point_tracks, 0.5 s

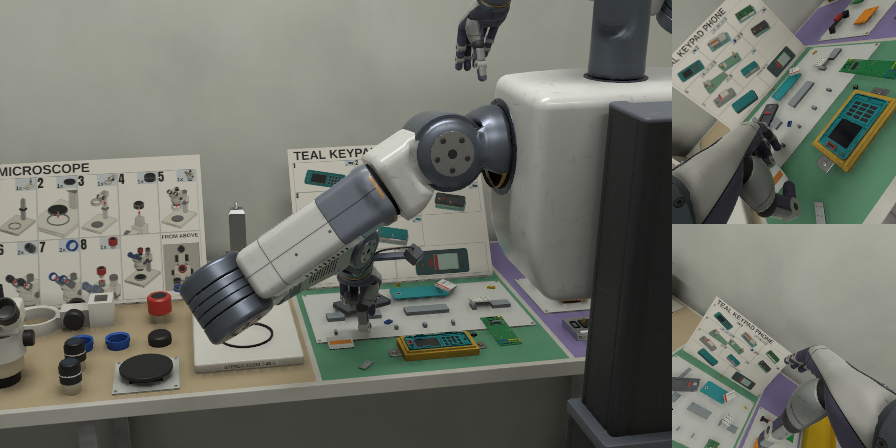R 248 -283 1632, 1 94 33, -17 -33 93, 96, tips 15 -12 123, 21 106 124, 4 106 125, -13 107 122, -28 104 102. L 59 179 1596, 2 95 32, -16 32 -93, 30, tips 16 -16 107, 16 -78 108, 7 -44 74, -10 -40 66, -21 -39 60. Base. Camera 1530, -1 -94 -33
0: (473.6, 0.6, 1.592)
1: (481.1, 73.6, 1.578)
2: (461.1, 63.0, 1.686)
3: (0.015, -0.012, 0.123)
4: (0.021, 0.106, 0.124)
5: (0.004, 0.106, 0.125)
6: (-0.013, 0.107, 0.122)
7: (-0.028, 0.104, 0.102)
10: (367.5, 260.3, 1.557)
11: (366.0, 329.2, 1.572)
12: (369.6, 317.3, 1.619)
13: (0.016, -0.016, 0.107)
14: (0.016, -0.078, 0.108)
15: (0.007, -0.044, 0.074)
16: (-0.010, -0.040, 0.066)
17: (-0.021, -0.039, 0.060)
base: (0.000, 0.000, 0.000)

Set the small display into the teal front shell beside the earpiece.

0: (473.7, 0.6, 1.593)
1: (481.2, 73.5, 1.579)
2: (461.2, 63.0, 1.686)
10: (355.7, 264.6, 1.560)
11: (341.3, 329.2, 1.590)
12: (362.5, 321.2, 1.621)
15: (0.007, -0.044, 0.075)
